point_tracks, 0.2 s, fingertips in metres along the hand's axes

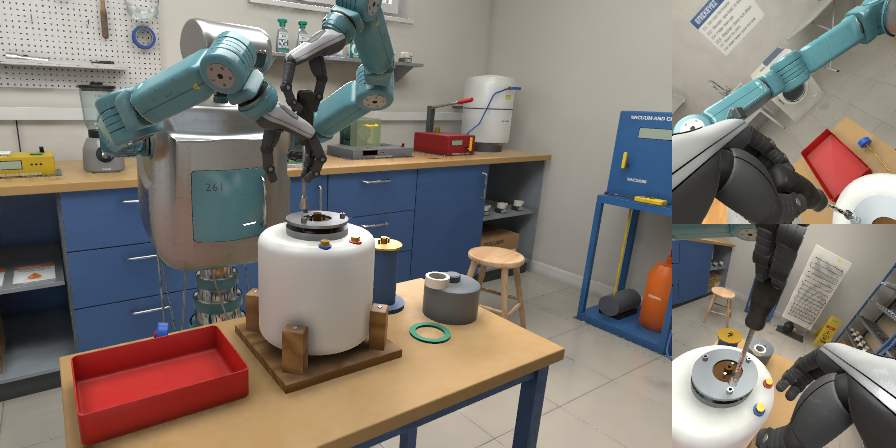R -82 -89 841, -9 85 51, 93 -11 35, 46, tips 15 17 124, 22 78 125, 4 77 125. L -59 -227 901, -3 97 25, 85 -11 51, 22, tips 15 -28 124, 20 -65 125, 4 -64 125. Base. Camera 1243, 3 -97 -26
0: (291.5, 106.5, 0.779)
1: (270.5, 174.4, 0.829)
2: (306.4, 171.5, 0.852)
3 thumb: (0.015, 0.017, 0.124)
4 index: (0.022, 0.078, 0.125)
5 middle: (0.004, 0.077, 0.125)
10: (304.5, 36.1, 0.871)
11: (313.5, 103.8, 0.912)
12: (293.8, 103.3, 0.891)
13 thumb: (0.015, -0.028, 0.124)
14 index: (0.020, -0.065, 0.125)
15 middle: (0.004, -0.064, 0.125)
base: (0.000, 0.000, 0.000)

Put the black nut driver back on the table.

0: (278.2, 97.9, 0.800)
1: (263.0, 170.0, 0.822)
2: (296.4, 165.8, 0.857)
10: (304.6, 35.8, 0.872)
11: (310.2, 103.4, 0.909)
12: (297.3, 103.1, 0.895)
13 thumb: (0.019, -0.059, 0.111)
14 index: (0.020, -0.043, 0.116)
15 middle: (0.004, -0.053, 0.120)
